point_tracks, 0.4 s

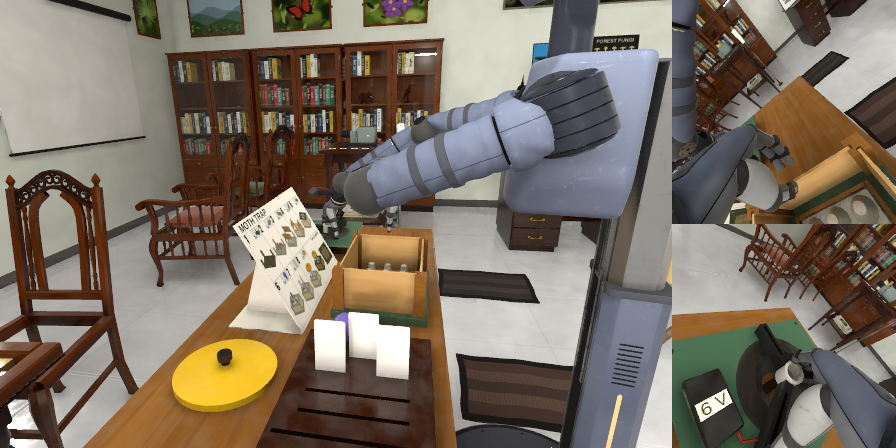R -19 22 1460, 2 95 30, -32 -27 91, 96, tips 15 -18 119, 21 111 121, 3 109 124, -12 117 115, -28 103 103. L 163 4 1183, 1 94 35, -20 35 -92, 19, tips 15 -29 125, 24 -63 125, 6 -64 126, -10 -40 66, -21 -39 60. Base. Camera 501, -2 -95 -30
0: (329.0, 197.5, 1.424)
1: (334.8, 233.6, 1.407)
2: (325.1, 224.6, 1.512)
3: (0.015, -0.018, 0.119)
4: (0.021, 0.111, 0.121)
5: (0.003, 0.109, 0.124)
6: (-0.012, 0.117, 0.115)
7: (-0.028, 0.103, 0.103)
10: (390.6, 185.8, 1.141)
11: (388.7, 226.7, 1.165)
12: (389.7, 222.1, 1.201)
13: (0.015, -0.029, 0.125)
14: (0.024, -0.063, 0.125)
15: (0.006, -0.064, 0.126)
16: (-0.010, -0.040, 0.066)
17: (-0.021, -0.039, 0.060)
base: (0.000, 0.000, 0.000)

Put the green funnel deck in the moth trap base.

0: (328.9, 192.6, 1.419)
1: (334.7, 228.8, 1.403)
2: (325.0, 220.1, 1.508)
3: (0.016, 0.009, 0.125)
4: (0.020, 0.092, 0.126)
5: (0.004, 0.097, 0.125)
6: (-0.012, 0.114, 0.117)
7: (-0.028, 0.103, 0.104)
10: (388.7, 185.3, 1.118)
11: (387.0, 229.6, 1.124)
12: (387.2, 220.2, 1.196)
13: (0.015, -0.010, 0.125)
14: (0.024, -0.084, 0.125)
15: (0.006, -0.084, 0.126)
